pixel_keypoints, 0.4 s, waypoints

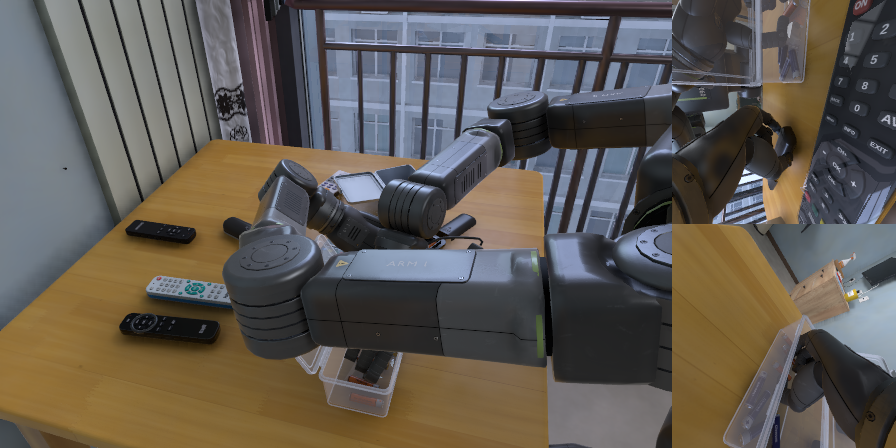R 46 193 710, -23 79 57, -23 53 -82, 7, tips 17 31 106, 18 64 107, 6 43 73, -10 40 65, -21 39 59. L 91 72 866, 53 35 77, -66 -40 63, 13, tips 13 -33 122, 14 -77 123, 6 -45 63, -10 -43 56, -22 -42 51. Base. Camera 573, -5 -82 -58

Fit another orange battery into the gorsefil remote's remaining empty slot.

R559614509534697506532715511t501501500i501497500m500500501r500501501l500500500 L518532503549563498557570508t507461479i512557471m500500500r500501500l500500500 B500500500
